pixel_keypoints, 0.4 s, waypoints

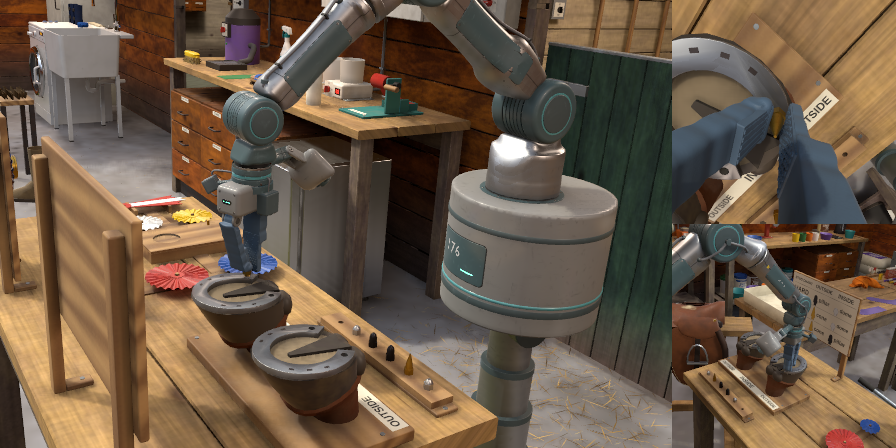R -144 67 1232, -6 93 35, 55 -26 79, 11. Base. Camera 622, 5 -94 -34

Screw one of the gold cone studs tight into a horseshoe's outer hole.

R416459496406560505422561486 B500500500
